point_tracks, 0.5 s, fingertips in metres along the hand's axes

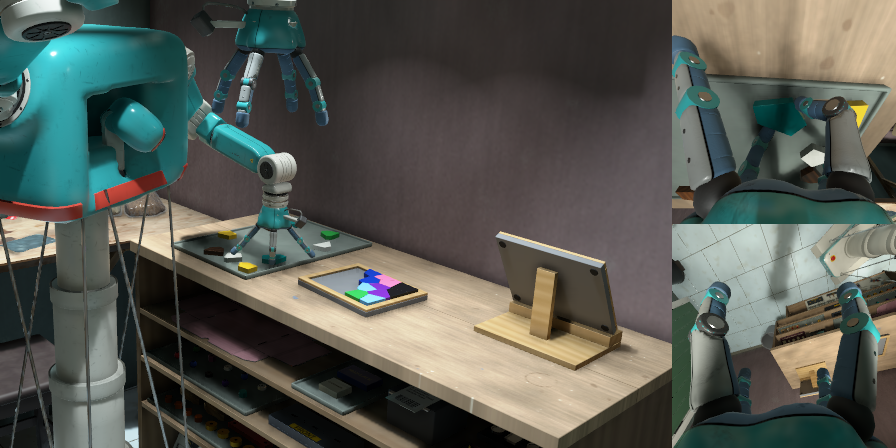R -85 -144 1084, -5 96 28, 36 -25 90, 126, tips 0 -73 123, 72 0 123, 0 72 123, -72 0 123. L -151 77 2020, -7 96 28, 5 28 -96, 35, tips 0 24 123, 94 0 111, 0 -24 123, -91 0 113. Base. Camera 676, 5 -96 -28
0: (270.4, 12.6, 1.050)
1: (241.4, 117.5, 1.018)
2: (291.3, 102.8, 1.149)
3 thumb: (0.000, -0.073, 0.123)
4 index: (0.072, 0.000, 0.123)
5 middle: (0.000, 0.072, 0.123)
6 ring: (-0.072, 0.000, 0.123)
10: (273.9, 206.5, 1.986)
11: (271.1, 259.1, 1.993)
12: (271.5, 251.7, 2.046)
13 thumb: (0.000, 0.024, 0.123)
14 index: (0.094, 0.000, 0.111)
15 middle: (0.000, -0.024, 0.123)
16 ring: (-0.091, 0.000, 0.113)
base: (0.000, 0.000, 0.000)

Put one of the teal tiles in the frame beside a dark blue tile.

0: (270.2, 12.5, 1.050)
1: (241.2, 117.5, 1.018)
2: (291.1, 102.7, 1.149)
10: (295.2, 192.5, 1.962)
11: (298.8, 244.7, 1.976)
12: (292.0, 240.4, 2.010)
13 thumb: (0.000, 0.018, 0.122)
14 index: (0.087, 0.000, 0.116)
15 middle: (0.000, -0.018, 0.121)
16 ring: (-0.091, 0.000, 0.112)
